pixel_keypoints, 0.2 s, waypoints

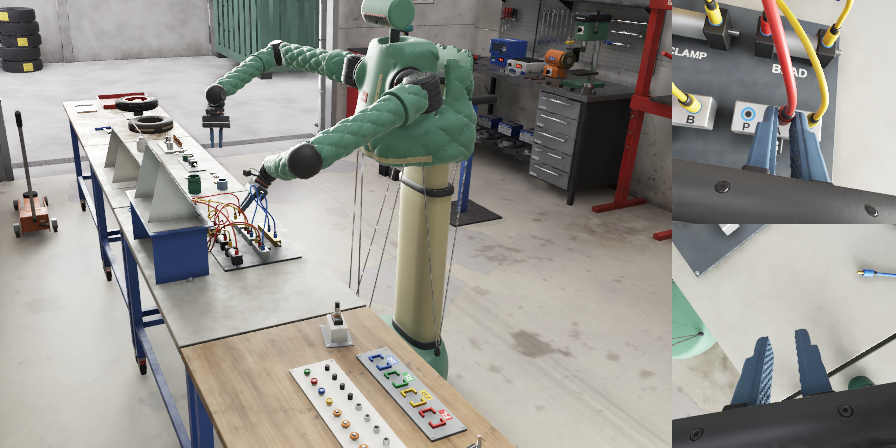R -499 -330 2787, 0 100 6, -100 1 -8, 21. L -370 -60 2619, -60 79 7, -38 -36 85, 12. Base. Camera 1866, 2 -92 -38

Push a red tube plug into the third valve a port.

R380338500385381500376381500 L423444501403479499405482503 B500500500
